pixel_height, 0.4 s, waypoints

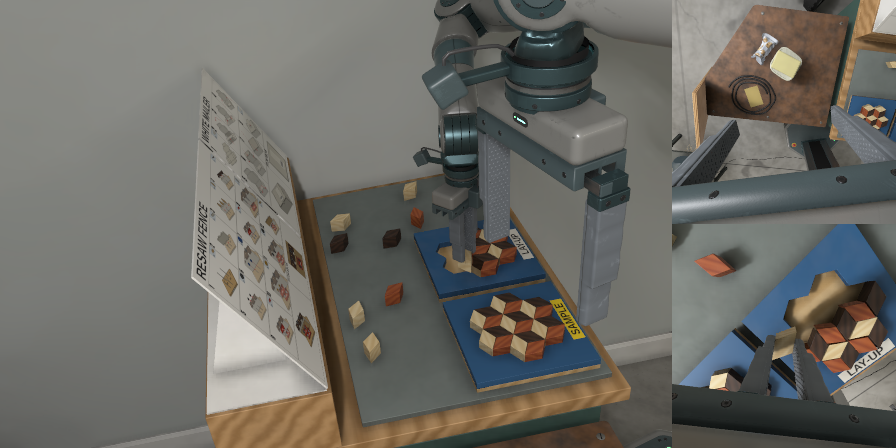R 146 854 1128, 0 100 0, 69 0 73, 26. L 133 406 504, 0 100 0, -39 0 92, 128. Base. Camera 955, -7 56 83, 99 13 0

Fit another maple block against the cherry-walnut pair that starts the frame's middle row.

R473244097500517500488 L539264549500500500500 B500500500
